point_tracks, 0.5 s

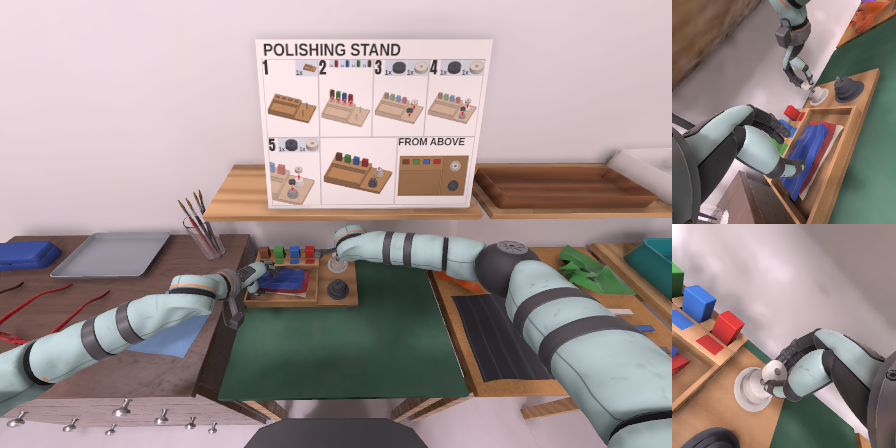R 6 89 712, -10 67 74, 0 -74 67, 25, tips 14 19 104, 18 57 105, 4 56 105. L -180 156 591, 13 54 83, -48 77 -43, 36, tips 13 -15 105, 18 -63 105, 3 -64 105. Base. Head 0 37. Camera 641, 0 -72 -70
0: (341.7, 226.3, 0.623)
1: (337.0, 256.9, 0.697)
2: (336.8, 245.3, 0.726)
3: (0.014, 0.019, 0.104)
4: (0.018, 0.057, 0.105)
5: (0.004, 0.056, 0.105)
10: (245.6, 264.4, 0.491)
11: (260.0, 291.6, 0.579)
12: (272.9, 272.8, 0.603)
13: (0.013, -0.015, 0.105)
14: (0.018, -0.063, 0.105)
15: (0.003, -0.064, 0.105)
base: (0.000, 0.000, 0.000)
head: (-0.002, 0.650)

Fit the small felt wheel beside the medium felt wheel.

0: (342.2, 227.5, 0.629)
1: (336.9, 256.3, 0.706)
2: (336.8, 248.5, 0.726)
3: (0.015, 0.035, 0.100)
4: (0.018, 0.046, 0.102)
5: (0.004, 0.051, 0.103)
10: (245.5, 264.4, 0.491)
11: (260.0, 291.6, 0.579)
12: (272.9, 272.8, 0.603)
13: (0.013, -0.014, 0.105)
14: (0.018, -0.064, 0.105)
